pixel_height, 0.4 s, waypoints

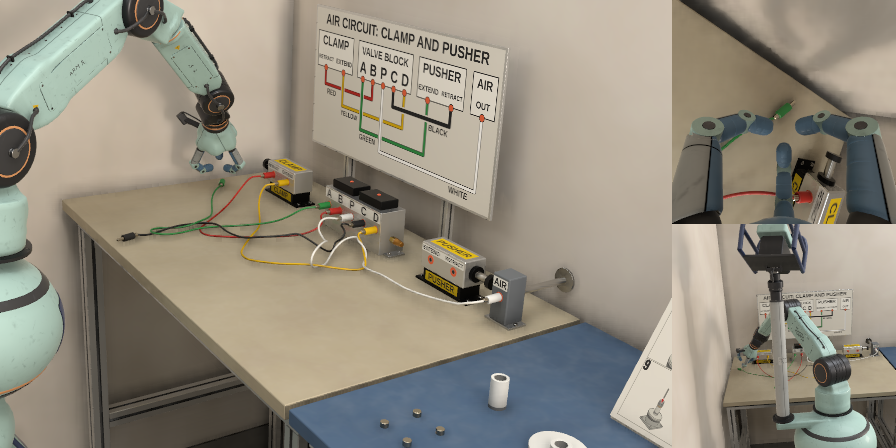R -245 612 2057, -2 81 58, 84 -30 45, 28, tips 0 -22 133, 19 11 133, -19 11 133. Base. Camera 671, 2 34 94, 100 -4 0

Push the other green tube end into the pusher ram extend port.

R218167052501500501501t500499499i500500500m500500500
